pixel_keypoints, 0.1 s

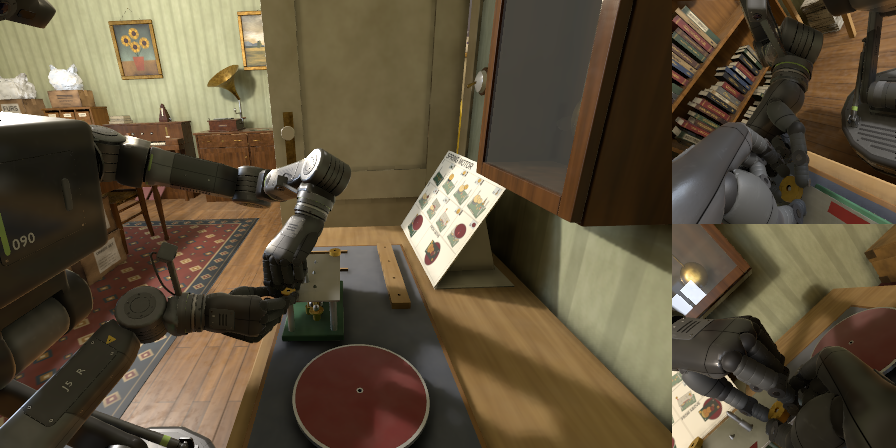R -91 125 596, 62 -11 78, 78 19 -60, 9, tips 16 31 124, 15 65 125, 7 45 63, -10 43 56, -22 42 51. L -86 119 597, 4 93 35, 60 -30 74, 15, tips 18 -25 124, 16 -68 125, 7 -43 69, -10 -41 60, -21 -40 55. Base. Camera 431, -3 -94 -35

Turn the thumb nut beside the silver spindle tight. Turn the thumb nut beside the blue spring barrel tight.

R391634498446600494453605502t506534485i507465482m500500500r500500500l501499501 L446505501456590500448602502t497499501i499502501m499500505r500501506l500501505 B500500500
